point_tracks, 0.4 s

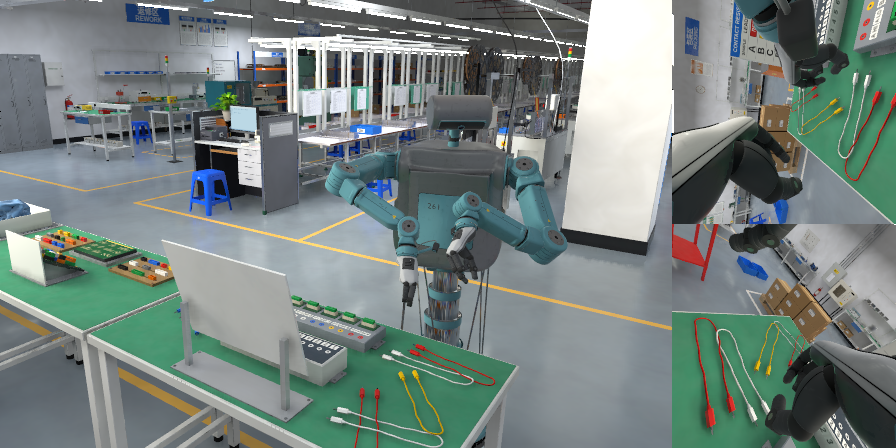R 215 235 1566, -1 96 29, -17 29 -94, 11, tips 17 29 107, 18 65 108, 6 44 74. L 375 149 1502, 37 91 -18, 76 -18 62, 14, tips 15 -26 124, 15 -67 126, 6 -43 74. Base. Camera 832, 1 -96 -28
0: (410.3, 264.8, 1.531)
1: (408.6, 300.8, 1.580)
2: (408.1, 305.3, 1.551)
3: (0.017, 0.029, 0.107)
4: (0.018, 0.065, 0.108)
5: (0.006, 0.044, 0.074)
10: (451.0, 236.9, 1.524)
11: (471.9, 274.5, 1.513)
12: (464.6, 277.5, 1.492)
13: (0.015, -0.026, 0.124)
14: (0.015, -0.067, 0.126)
15: (0.006, -0.043, 0.074)
base: (0.000, 0.000, 0.000)

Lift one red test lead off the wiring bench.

0: (407.9, 292.2, 1.556)
1: (406.4, 326.9, 1.605)
2: (405.8, 331.8, 1.576)
10: (451.0, 237.1, 1.524)
11: (471.9, 274.7, 1.513)
12: (464.5, 277.7, 1.492)
14: (0.015, -0.068, 0.126)
15: (0.006, -0.043, 0.075)
